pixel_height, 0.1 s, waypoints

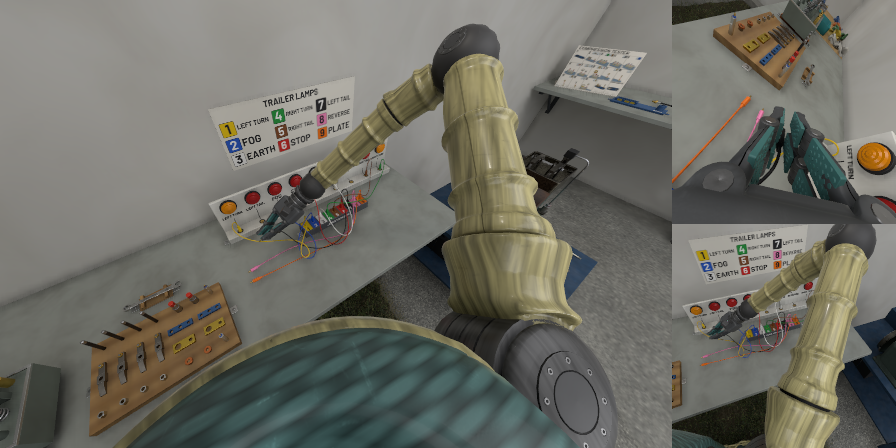R -242 606 484, -72 57 -41, -66 -36 66, 11. Base. Head -26 49. Camera 746, 0 76 66, 100 0 0

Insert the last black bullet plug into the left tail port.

R261219180537481493489 B500500500 E501500
